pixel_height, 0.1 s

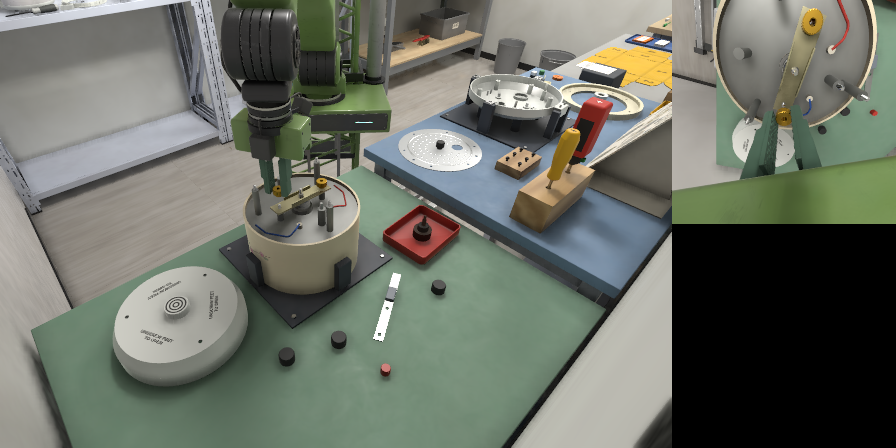R -96 409 550, 0 100 0, 96 0 -30, 19. Base. Camera 585, 0 66 75, 100 0 0

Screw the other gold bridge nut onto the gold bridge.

R278199163500499500491 B500500500
